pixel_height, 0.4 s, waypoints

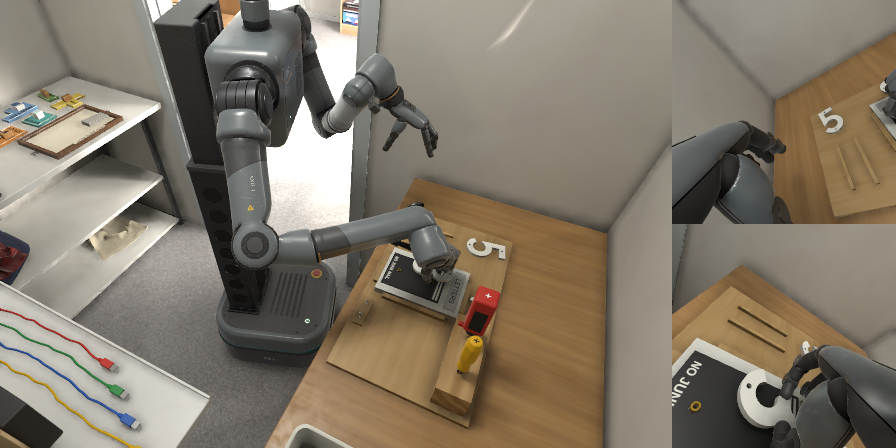R 256 822 649, 1 100 -1, 64 0 76, 12, tips 17 26 108, 26 65 109, 6 45 63, -13 42 57. L 201 632 919, 0 100 0, -99 0 12, 96, tips 17 13 122, 29 -106 123, 6 -107 125, -18 -107 121. Base. Camera 875, 1 71 71, 100 -1 0

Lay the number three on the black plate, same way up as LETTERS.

R415275051500496500488t501506497i499492497m500500500r500500500 L408148244500500500500 B500500500
